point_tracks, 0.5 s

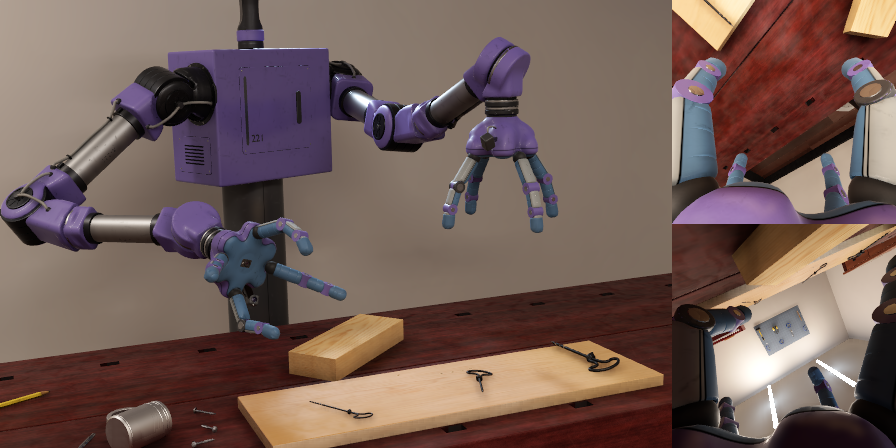R -79 105 1406, 66 35 -67, 36 -92 -13, 125, tips 0 -73 179, 146 0 157, 0 72 179, -146 0 157. L 304 -18 1608, 3 98 18, -93 10 -36, 195, tips 0 110 179, 110 0 179, 0 -110 179, -110 0 179. Camera 490, -3 -98 -18
0: (242.3, 260.2, 1.486)
1: (270.1, 329.6, 1.416)
2: (302.2, 247.2, 1.397)
3: (0.000, -0.073, 0.179)
4: (0.146, 0.000, 0.157)
5: (0.000, 0.072, 0.179)
6: (-0.146, 0.000, 0.157)
10: (500.7, 148.1, 1.587)
11: (448.9, 218.9, 1.569)
12: (549.7, 208.1, 1.647)
13: (0.000, 0.110, 0.179)
14: (0.110, 0.000, 0.179)
15: (0.000, -0.110, 0.179)
16: (-0.110, 0.000, 0.179)

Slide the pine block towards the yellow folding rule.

0: (258.8, 242.9, 1.501)
1: (273.4, 322.8, 1.467)
2: (314.5, 258.6, 1.404)
10: (500.6, 148.1, 1.587)
11: (448.9, 219.0, 1.569)
12: (549.7, 208.2, 1.647)
